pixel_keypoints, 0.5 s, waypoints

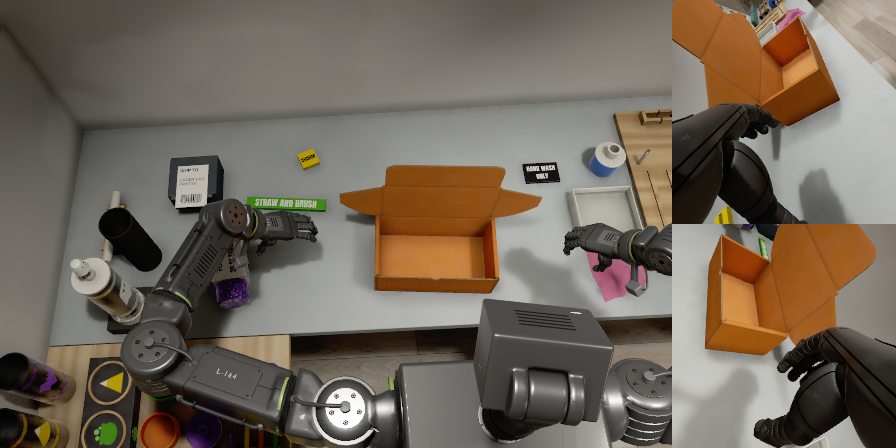R 493 69 1183, 5 42 91, -76 -57 30, 48, tips 12 9 105, 18 70 106, 3 70 105, -11 71 102, -23 72 92. L -105 47 1268, 5 41 91, -96 27 -7, 81, tips 13 21 97, 18 -99 98, 4 -101 98, -10 -104 94, -24 -99 77. Base. Camera 2113, -5 -42 -91

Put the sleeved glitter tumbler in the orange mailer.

R773516495763566496736537495t500500500i500500500m500500500r500500500l500500500 L371491523362534522407519520t500503498i500496498m500498499r500500500l500499499 B500500500
